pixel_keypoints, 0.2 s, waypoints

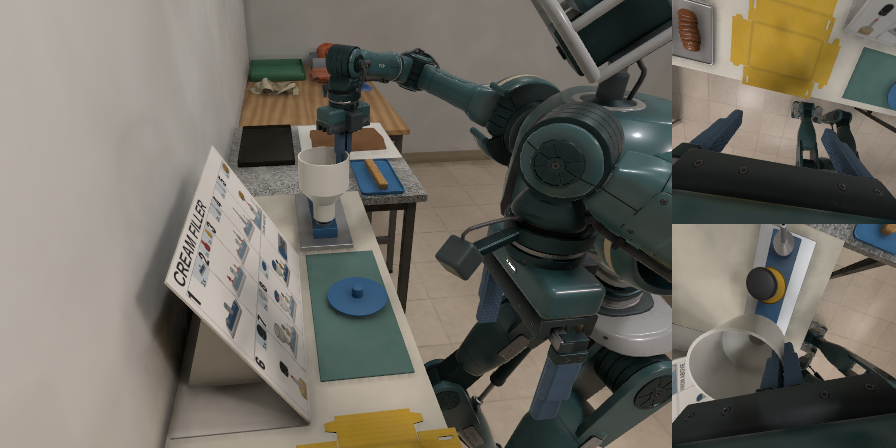R 15 -143 1014, -1 86 50, 79 -30 53, 3. L 172 125 443, 0 86 51, -12 -50 86, 110. Base. Camera 567, 0 -86 -50

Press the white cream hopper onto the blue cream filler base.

R507328505503409506509407503 L703537501 B500500500
